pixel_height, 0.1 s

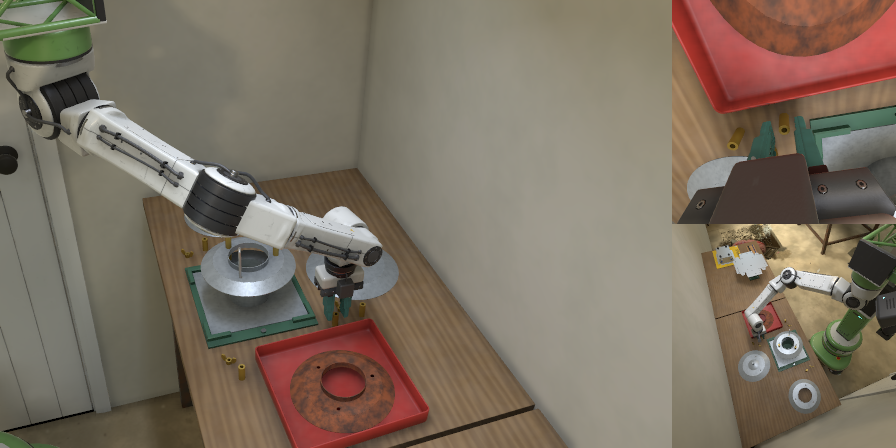R 63 1007 1079, 0 100 0, -93 0 -36, 27. Base. Camera 1044, 4 58 81, 100 -6 0

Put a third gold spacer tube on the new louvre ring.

R335315023500500500500 B500500500
